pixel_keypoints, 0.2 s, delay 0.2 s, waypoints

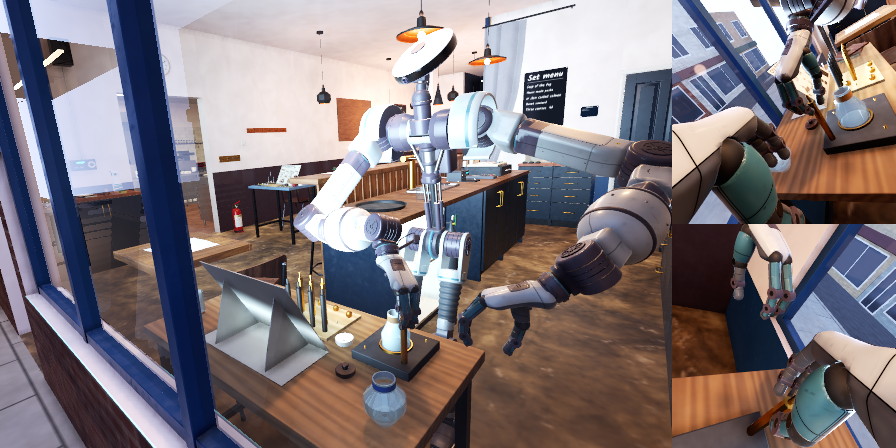R 180 249 931, 5 98 17, 13 17 -98, 22, tips 21 37 154, 34 79 155, 9 79 155. L 338 259 786, -20 94 27, 96 25 -14, 68, tips 21 -14 153, 34 -102 155, 9 -102 154. Base. Camera 1338, -6 -97 -22

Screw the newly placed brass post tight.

R564575498560635500572645497t499500500i500500500m500500500 L668602500671682500628664501t500500500i500500500 B500500500
